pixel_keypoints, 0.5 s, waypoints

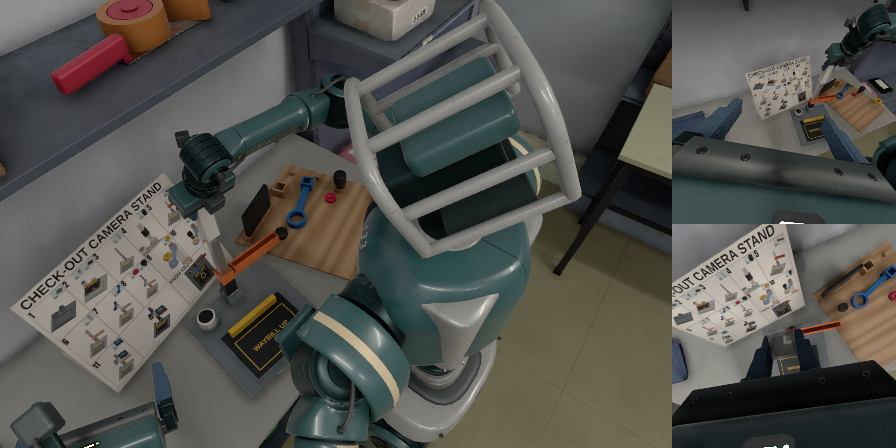R -266 -30 894, -30 35 89, 70 -56 45, 29. L -256 187 496, -42 -28 87, 90 -24 36, 110. Base. Camera 1039, -1 -62 -78

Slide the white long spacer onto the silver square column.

R377484580365523573382507568 L262869500 B500500500
